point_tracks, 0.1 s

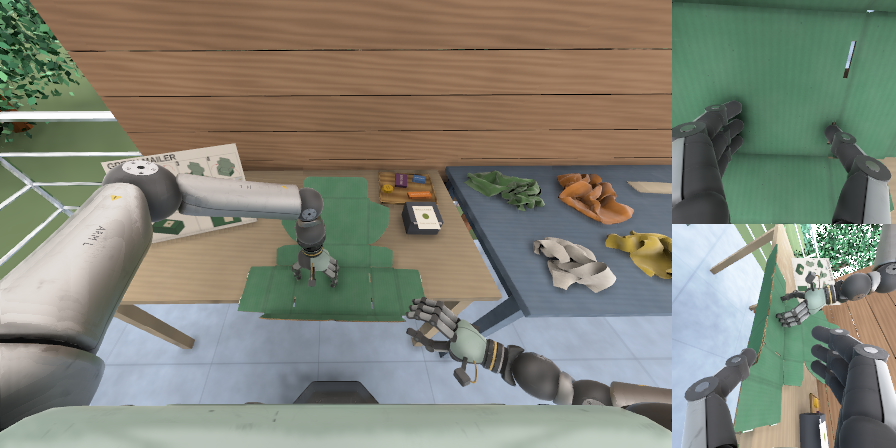R 195 241 553, -82 -21 53, -7 -89 -46, 64, tips 0 -42 145, 23 40 146, 0 40 146, -23 40 146. L -65 171 729, 0 68 73, -100 -4 4, 95, tips 0 58 145, 23 -55 147, 0 -55 147, -23 -58 146. Base. Head 0 49. Camera 1461, 0 -66 -75
0: (469.0, 344.8, 0.490)
1: (412.2, 331.8, 0.573)
2: (415.3, 308.5, 0.534)
3: (0.000, -0.042, 0.145)
4: (0.023, 0.040, 0.146)
5: (0.000, 0.040, 0.146)
6: (-0.023, 0.040, 0.146)
10: (312.4, 254.2, 0.641)
11: (297.5, 274.8, 0.731)
12: (332.9, 276.5, 0.727)
13: (0.000, 0.058, 0.145)
14: (0.023, -0.055, 0.147)
15: (0.000, -0.055, 0.147)
16: (-0.023, -0.058, 0.146)
base: (0.000, 0.000, 0.000)
head: (-0.001, 0.851)

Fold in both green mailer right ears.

0: (476.8, 333.2, 0.508)
1: (419.5, 327.8, 0.579)
2: (423.9, 299.1, 0.559)
10: (313.2, 256.5, 0.647)
11: (296.9, 276.8, 0.734)
12: (332.3, 279.5, 0.731)
15: (0.000, -0.056, 0.147)
16: (-0.023, -0.052, 0.148)
head: (-0.002, 0.852)
